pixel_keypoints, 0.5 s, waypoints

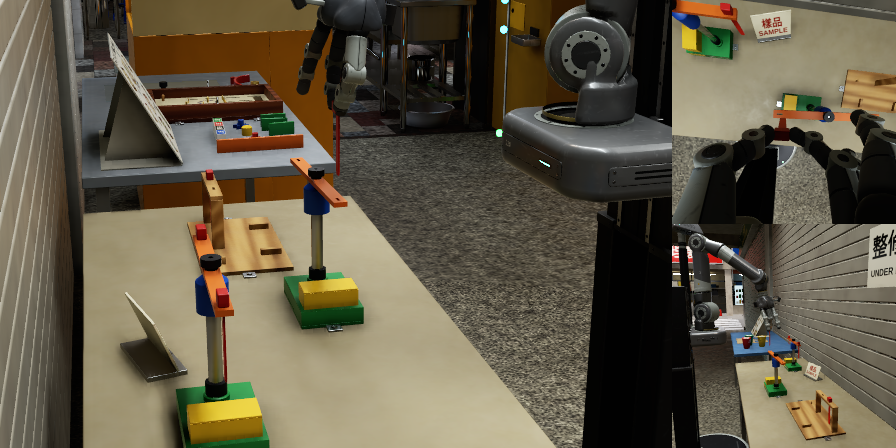R 3 -195 1691, -18 95 26, -27 -30 91, 17, tips 0 -24 175, 30 95 176, 0 16 178, -30 94 176. Base. Camera 714, -1 -95 -31

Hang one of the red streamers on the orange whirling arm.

R516222501504340504499335496t500510497i500500500m500483493r500500500 B500500500
